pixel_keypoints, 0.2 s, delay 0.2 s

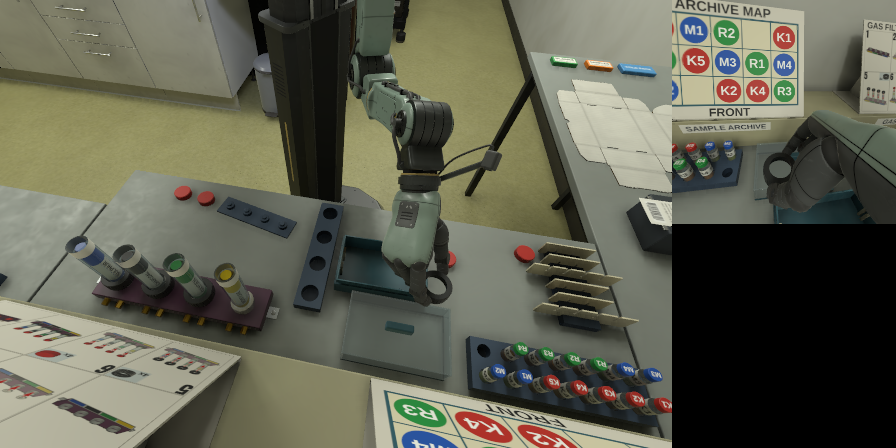R 168 101 528, 39 74 55, -58 66 -47, 31, tips 19 22 149, 19 89 150, 8 54 76, -13 52 68. Base. Camera 622, 2 -57 -82

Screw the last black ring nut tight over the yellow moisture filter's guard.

R520494438549571431535592447t501520497i503481496m500499500r500500500 B500500500
